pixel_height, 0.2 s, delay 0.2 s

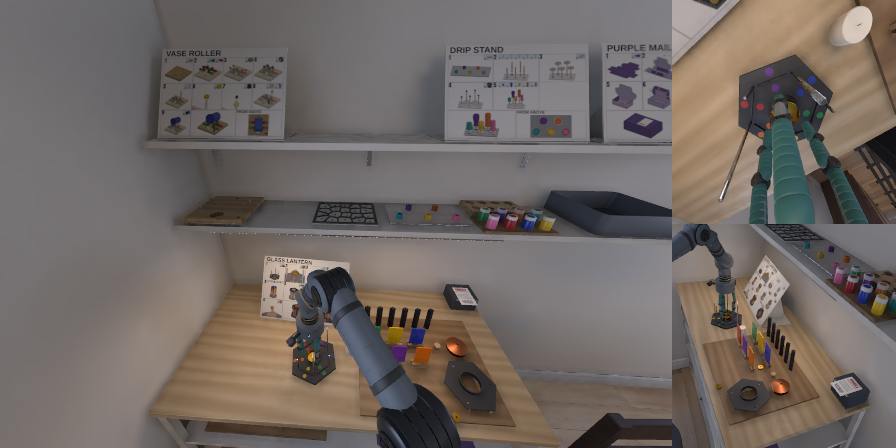R -92 859 551, 0 100 2, 100 0 1, 60. Base. Camera 918, 0 47 88, 100 0 0

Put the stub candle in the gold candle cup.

R312335148500501499494 B500500500
